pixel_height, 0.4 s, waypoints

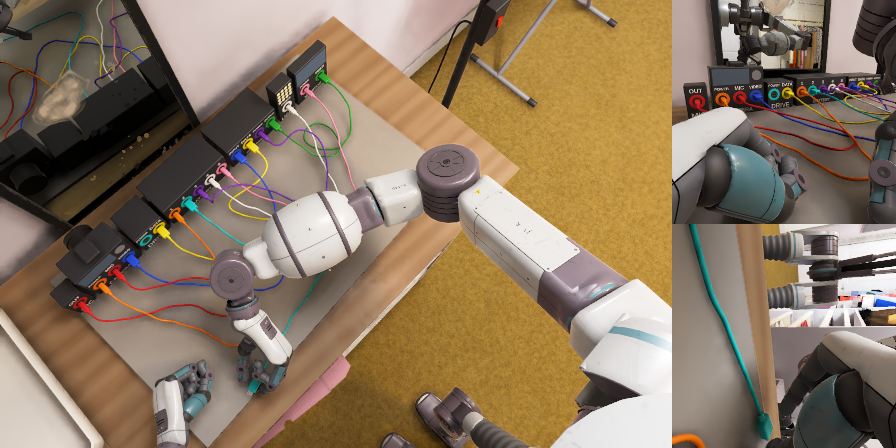R -167 1050 3, -37 64 -67, 88 1 -47, 15, tips 21 33 153, 23 83 155, 9 54 93. L -283 1088 18, 32 79 52, 60 26 -76, 0, tips 47 -78 126, 30 -53 81, 8 -50 80. Base. Camera 1095, 0 95 31, 100 0 0

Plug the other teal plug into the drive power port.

R255380027500500501501t500500500i499501500m500501500 L203372007t499498500i500501499m500500500 B500500500
